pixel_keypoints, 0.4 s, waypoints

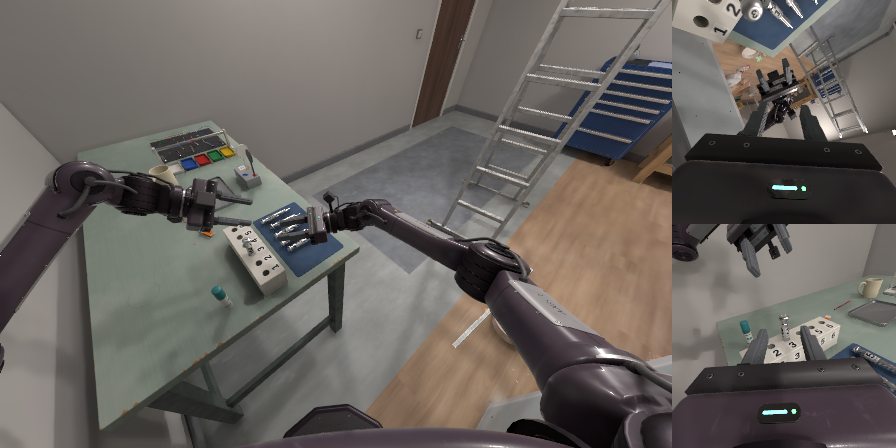R -150 18 647, -98 17 -2, -14 -70 70, 46. L -225 -30 563, 81 13 57, -6 -95 30, 46. Camera 630, 0 -70 -71

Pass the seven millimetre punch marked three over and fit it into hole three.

done
